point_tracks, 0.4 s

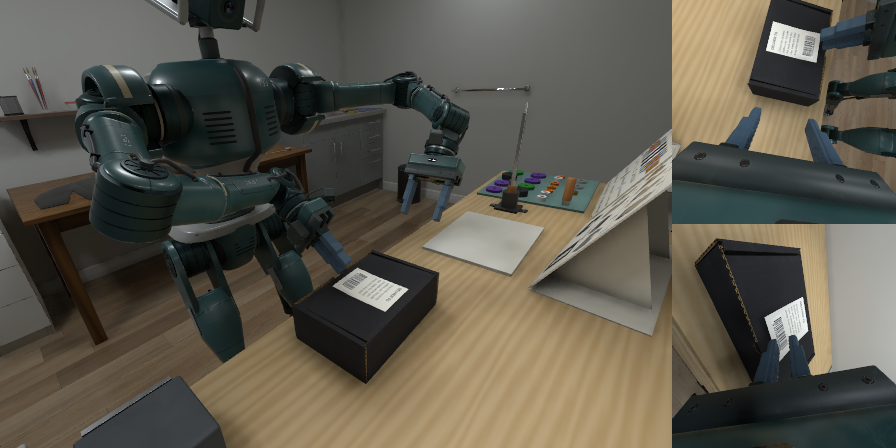R 10 74 608, 64 73 -25, 40 -59 -70, 15. L 180 -26 678, -32 95 -5, -76 -22 61, 62. Base. Camera 1224, -5 -91 -41
0: (301.8, 216.4, 0.638)
1: (336.8, 266.7, 0.620)
2: (344.4, 257.4, 0.596)
10: (437.0, 157.6, 0.684)
11: (402.6, 207.0, 0.704)
12: (438.5, 214.8, 0.653)
base: (0.000, 0.000, 0.000)

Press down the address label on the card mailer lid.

0: (321.8, 196.7, 0.580)
1: (338.9, 259.6, 0.609)
2: (363.0, 252.4, 0.559)
10: (437.0, 157.7, 0.684)
11: (402.6, 207.1, 0.703)
12: (438.5, 214.9, 0.653)
